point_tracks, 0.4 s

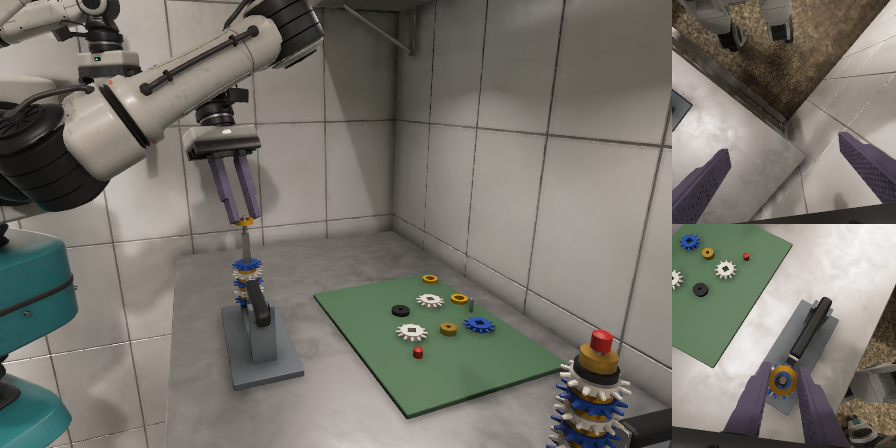R -169 -17 776, 29 96 -4, -75 20 -64, 31. L -472 -196 920, 1 96 29, -92 -10 38, 128. Base. Camera 1272, -1 -96 -29
0: (224.9, 151.7, 0.781)
1: (255.1, 211.0, 0.793)
2: (230.6, 216.2, 0.760)
10: (109.5, 75.1, 0.885)
11: (94.6, 132.5, 0.948)
12: (143.9, 134.1, 0.892)
base: (0.000, 0.000, 0.000)

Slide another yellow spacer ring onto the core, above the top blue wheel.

0: (225.9, 164.6, 0.788)
1: (255.4, 223.4, 0.799)
2: (232.1, 228.8, 0.768)
10: (109.4, 75.1, 0.885)
11: (94.6, 132.5, 0.948)
12: (143.8, 134.1, 0.892)
